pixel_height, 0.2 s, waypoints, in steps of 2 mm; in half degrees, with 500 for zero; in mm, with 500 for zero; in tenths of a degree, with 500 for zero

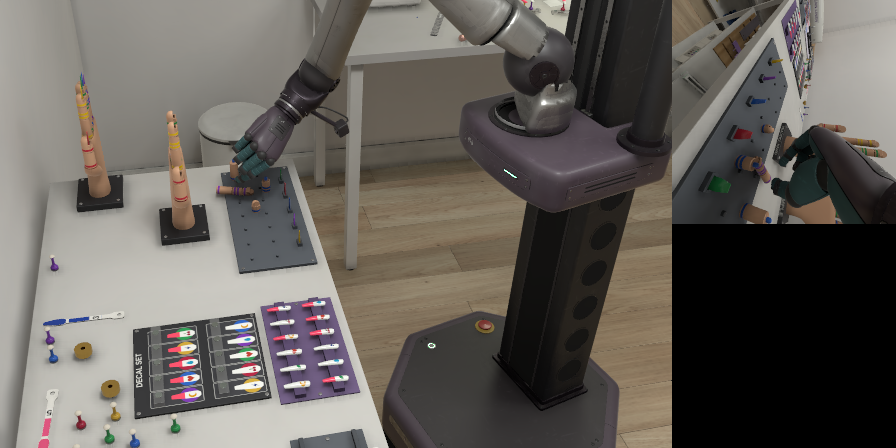R -168 813 1292, -69 72 8, -11 0 -99, 9, tips 15 30 125, 15 63 125, 6 43 74, -9 40 66, -22 39 59. Base. Camera 1629, 1 58 81, 100 -1 0

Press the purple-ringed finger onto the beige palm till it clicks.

R241176403500496501499t500500500i500500500m500500500l500500500 B499500500
